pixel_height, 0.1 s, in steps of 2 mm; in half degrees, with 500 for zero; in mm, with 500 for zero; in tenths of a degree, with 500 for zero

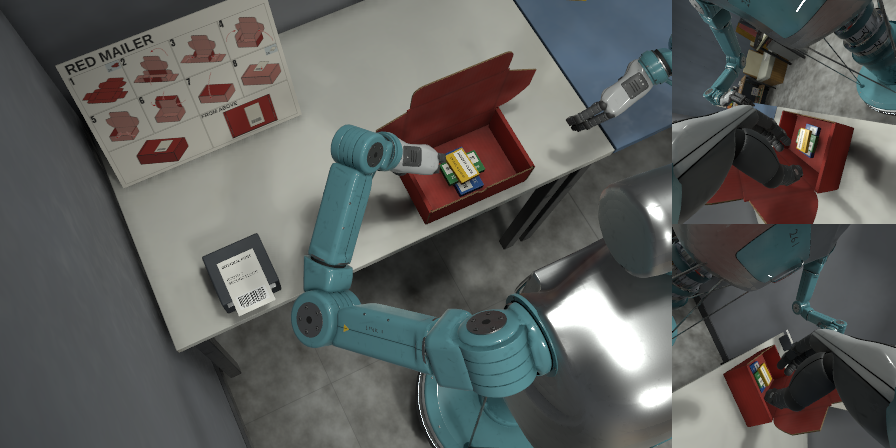R 479 1161 641, -46 88 7, -68 -30 -67, 35, tips 15 22 125, 21 72 125, 4 72 125. L 144 1151 535, 1 93 38, -100 1 1, 34, tips 15 -22 124, 21 -71 125, 4 -72 125. Base. Camera 2122, 0 94 34, 100 0 0

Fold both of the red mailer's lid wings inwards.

R571110485514491492501t500500499i500500500m500500500 L401157497503508501501t500501500i500500500m500499500 B500500500
